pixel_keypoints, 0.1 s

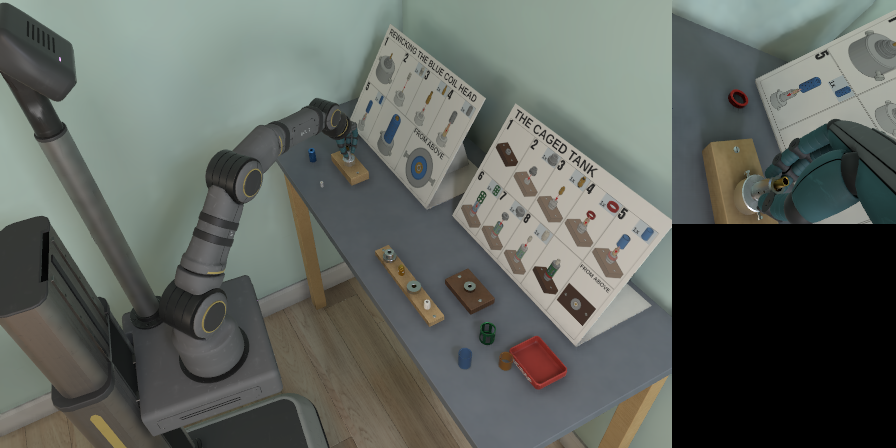R 33 -191 1543, 11 69 71, 49 -66 57, 10, tips 13 25 105, 20 49 106, 6 47 106. Base. Camera 1852, -10 -70 -71

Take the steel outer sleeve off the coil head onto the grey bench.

R507332500510392502513386498t501509497i499492498m499498497 B500500500
